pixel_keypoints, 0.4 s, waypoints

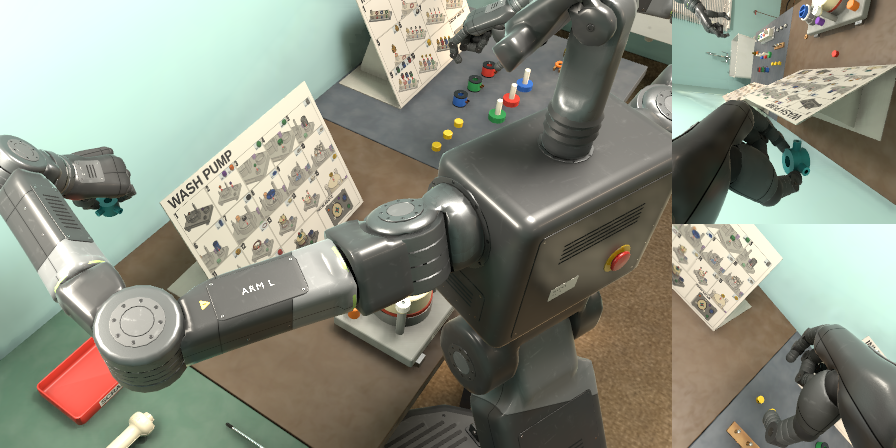R 275 -311 1384, -1 69 73, -95 -23 21, 41, tips 14 8 118, 15 85 118, 6 44 74, -10 40 66, -21 39 59. L -355 -37 1116, -21 23 95, -92 28 -27, 14, tips 15 -25 124, 15 -65 125, 7 -45 63, -10 -43 56, -22 -42 51. Base. Camera 1927, 1 -69 -72

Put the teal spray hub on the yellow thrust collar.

R651177498655265499627257498t500500500m500500501r500500500l500500500 L268431498269465500282461496t501484496i502516495m500500500r500500501l501501501 B448493578
